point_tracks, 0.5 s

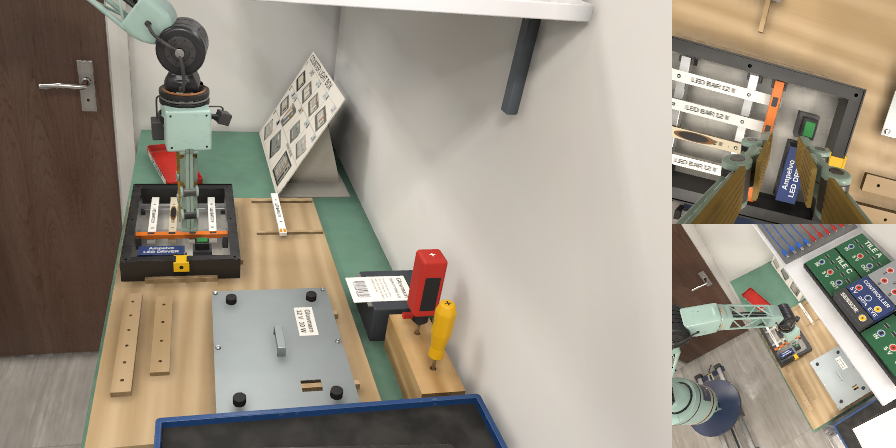R -297 -17 1254, -9 87 49, 31 49 -81, 32. Base. Camera 739, 10 -86 -49
0: (185.5, 159.5, 1.195)
1: (185.6, 208.2, 1.275)
2: (188.7, 220.6, 1.232)
base: (0.000, 0.000, 0.000)

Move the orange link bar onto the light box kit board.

0: (179.1, 153.7, 1.214)
1: (180.6, 201.7, 1.295)
2: (180.3, 214.0, 1.251)
